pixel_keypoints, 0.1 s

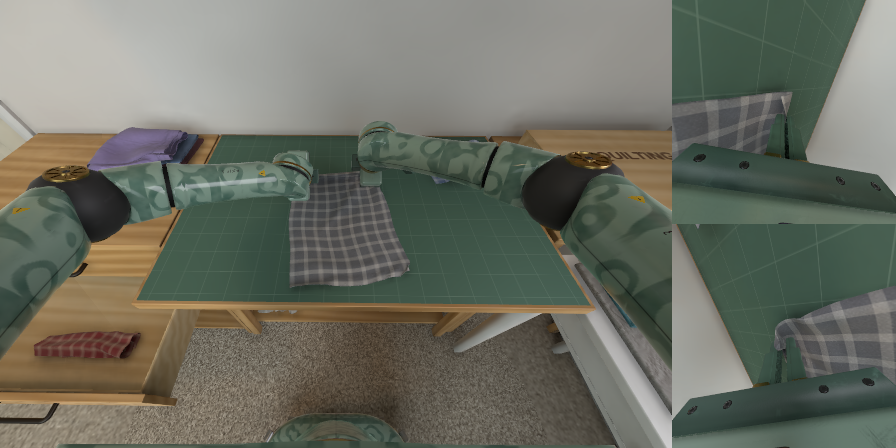R 82 -144 687, 0 2 100, -1 100 -2, 8. L -85 -132 679, 1 -20 98, 1 -98 -20, 2. Base. Head 0 52. Camera 1282, 0 -62 -78

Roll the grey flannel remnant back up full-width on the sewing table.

R535394497529405500529432494 L461427500468418499468435501 B500500500 E500500
